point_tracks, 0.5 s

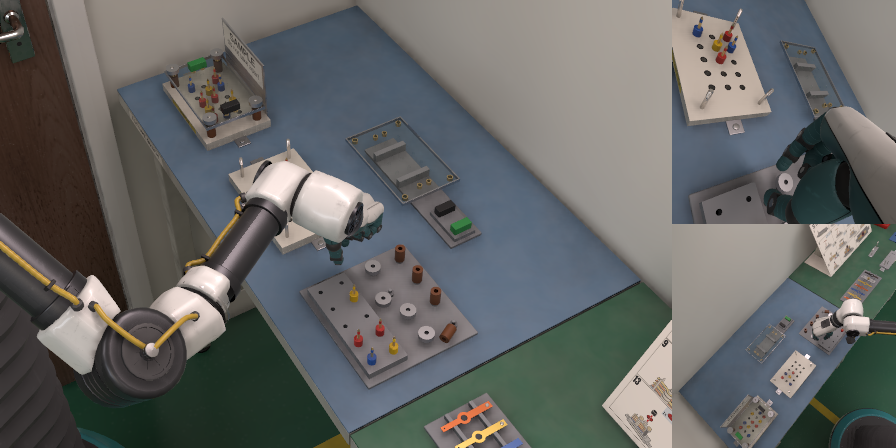R 8 35 1406, 1 68 73, 27 -71 65, 10, tips 15 29 124, 15 65 126, 6 43 73, -10 40 66, -22 39 60. Base. Camera 1145, -1 -68 -74
0: (340.3, 188.9, 1.318)
1: (338.0, 254.5, 1.396)
2: (343.5, 239.7, 1.415)
3: (0.015, 0.029, 0.124)
4: (0.015, 0.065, 0.126)
5: (0.006, 0.043, 0.073)
6: (-0.010, 0.040, 0.066)
7: (-0.022, 0.039, 0.060)
base: (0.000, 0.000, 0.000)

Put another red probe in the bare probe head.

0: (380.3, 247.3, 1.256)
1: (378.6, 312.7, 1.334)
2: (376.3, 295.8, 1.354)
4: (0.015, 0.064, 0.125)
5: (0.006, 0.044, 0.074)
7: (-0.021, 0.039, 0.059)
